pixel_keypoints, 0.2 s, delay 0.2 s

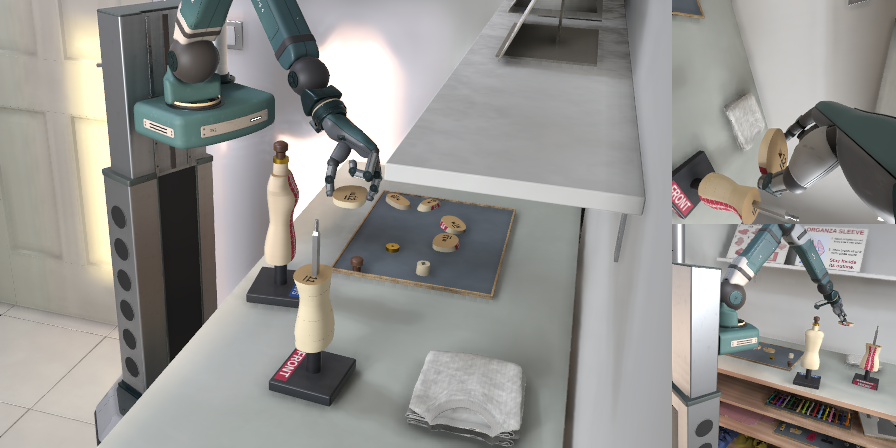R 28 -59 1462, -17 96 -22, 97 12 -22, 39, tips 16 9 125, 15 82 126, 6 44 68. Base. Camera 861, 3 -91 -42

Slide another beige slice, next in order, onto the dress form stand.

R516343433488439433512445432t500503500i501497500m500500500 B500500500
